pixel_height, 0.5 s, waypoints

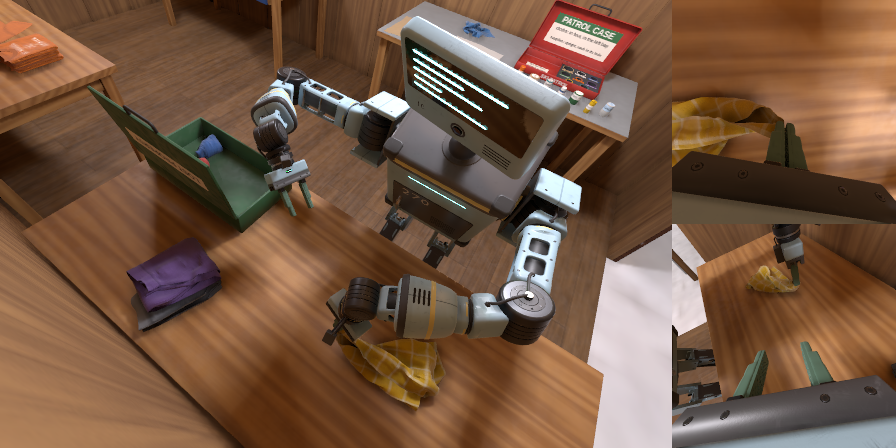R -19 703 552, 44 66 -61, -81 0 -58, 46. L 101 831 269, -12 99 4, -60 -11 79, 2. Base. Camera 941, 9 81 58, 99 -11 0

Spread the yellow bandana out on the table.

R300207238 L318321066500482496499
